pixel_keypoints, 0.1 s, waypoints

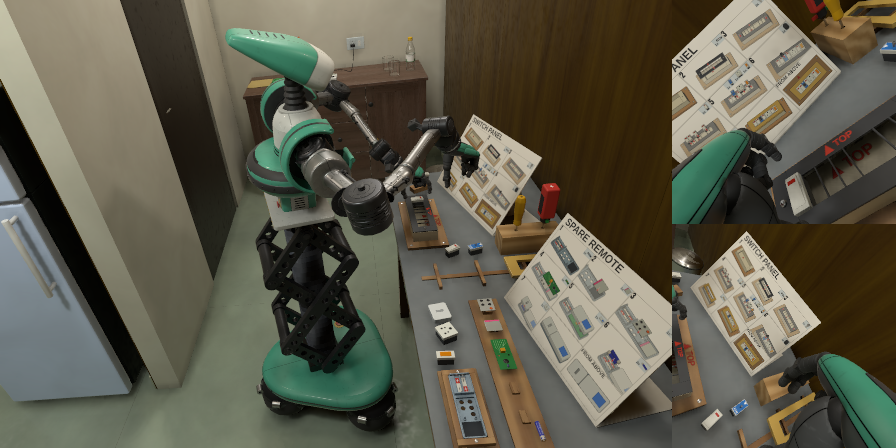R 347 -133 1339, 11 82 56, 77 -43 48, 66, tips 16 6 125, 23 87 126, 6 87 126, -10 40 66, -21 39 60. L 297 -112 1730, 20 81 55, -98 17 11, 48, tips 16 -6 124, 14 -95 123, 6 -44 75, -10 -40 66, -21 -39 60. Base. Camera 993, -10 -82 -56

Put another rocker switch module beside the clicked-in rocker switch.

R621372500609439498630420501t500500500i500500500m500500500r500500500l500500500 L575403493571448493586444494t499496500i501510502m500500500r500500500l500500500 B500500500
